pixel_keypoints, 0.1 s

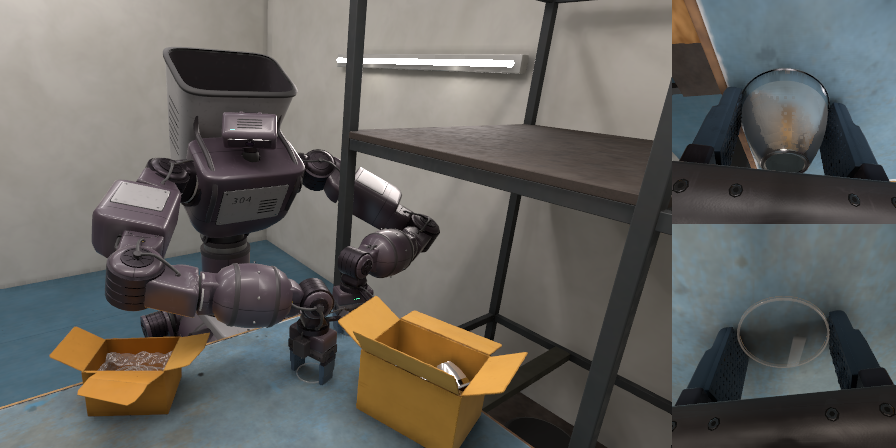R -54 320 988, -5 95 31, 81 22 -55, 68. L 39 260 1169, -5 95 32, -94 7 -35, 64. Camera 633, 5 -95 -32

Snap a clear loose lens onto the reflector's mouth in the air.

R477644500462705498489725503 L517585500500650501527643499
